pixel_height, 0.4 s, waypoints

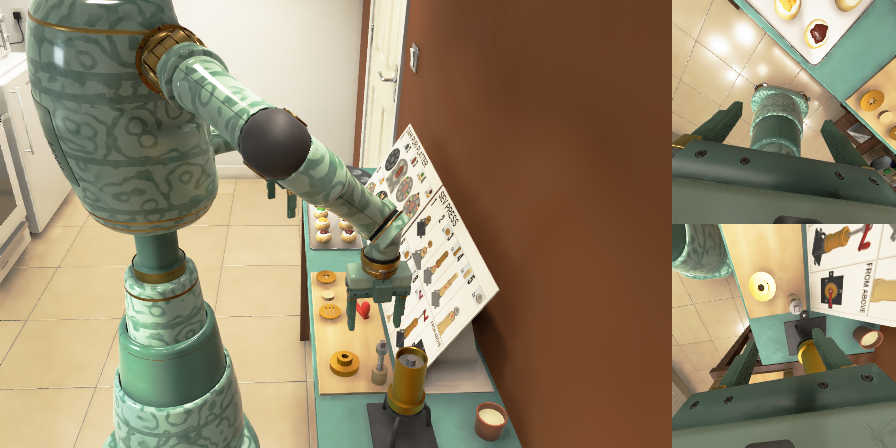R 102 694 827, 0 100 -1, 99 0 15, 76. L -116 738 1355, 0 100 0, 52 0 -86, 110. Base. Camera 881, 2 51 86, 100 -4 0

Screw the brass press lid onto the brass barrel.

R346343072500447500500 L280203142 B500500500
